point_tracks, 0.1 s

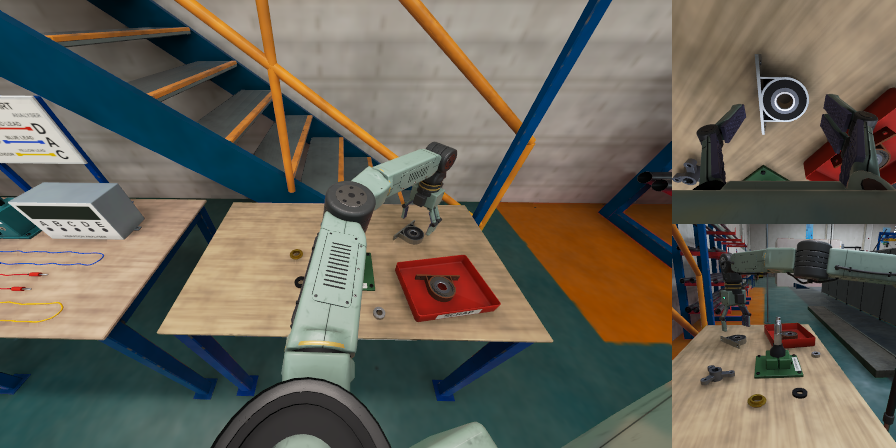R 286 -5 791, 0 74 67, 68 50 -54, 95. Base. Camera 602, 0 -74 -68
0: (425.5, 193.4, 0.710)
1: (402.4, 213.8, 0.822)
2: (430.9, 229.9, 0.760)
base: (0.000, 0.000, 0.000)

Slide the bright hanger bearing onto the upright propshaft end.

0: (423.0, 199.3, 0.723)
1: (400.7, 218.4, 0.836)
2: (428.4, 234.9, 0.773)
